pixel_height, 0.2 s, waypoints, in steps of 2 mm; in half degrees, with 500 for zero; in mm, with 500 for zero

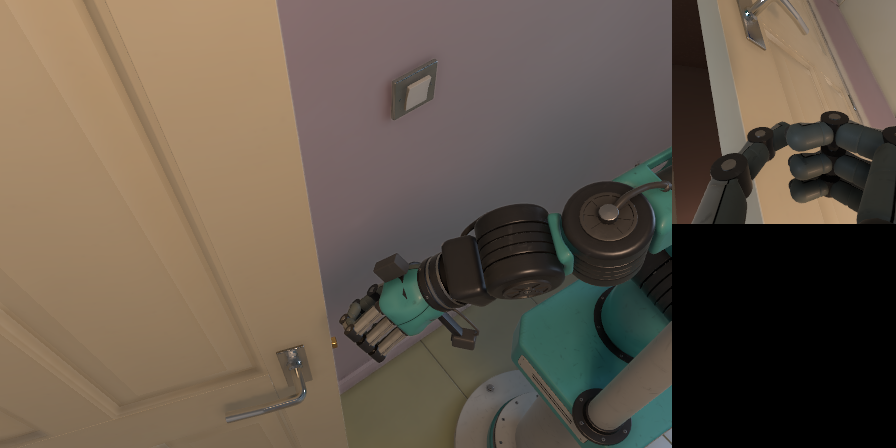R -15 664 297, -71 70 3, -27 -23 -93, 0, tips 0 0 121, 19 9 91, 0 10 91, -19 9 91. Camera 1911, -5 84 54, 100 5 0

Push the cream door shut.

R324332619512493511500t500500499i500500500m500500500r500500500
